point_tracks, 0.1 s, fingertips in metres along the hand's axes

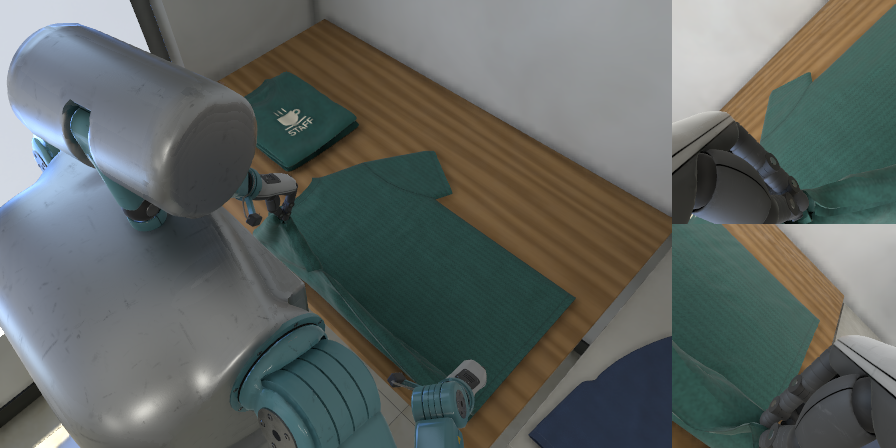R 230 319 993, 5 59 81, 72 -58 38, 0, tips 13 35 125, 22 48 125, 4 50 127. L -110 -22 1133, 5 59 80, -72 58 -38, 0, tips 12 -43 123, 21 -43 123, 3 -50 126. Base. Camera 1888, -6 -59 -80
0: (467.2, 369.5, 0.896)
1: (454.3, 396.7, 0.989)
2: (461.1, 389.2, 0.996)
3 thumb: (0.013, 0.035, 0.125)
4 index: (0.022, 0.048, 0.125)
5 middle: (0.004, 0.050, 0.127)
10: (275.8, 175.8, 1.036)
11: (280.3, 215.6, 1.129)
12: (287.4, 210.3, 1.137)
13 thumb: (0.012, -0.043, 0.123)
14 index: (0.021, -0.043, 0.123)
15 middle: (0.003, -0.050, 0.126)
base: (0.000, 0.000, 0.000)

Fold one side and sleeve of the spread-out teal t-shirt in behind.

0: (466.3, 371.1, 0.894)
1: (453.6, 398.2, 0.987)
2: (460.4, 390.8, 0.995)
3 thumb: (0.021, 0.079, 0.100)
4 index: (0.017, 0.020, 0.108)
5 middle: (0.006, 0.034, 0.116)
10: (274.2, 176.7, 1.035)
11: (278.9, 216.5, 1.128)
12: (286.0, 211.2, 1.135)
13 thumb: (0.021, -0.082, 0.100)
14 index: (0.017, -0.020, 0.108)
15 middle: (0.005, -0.034, 0.117)
base: (0.003, 0.000, 0.000)
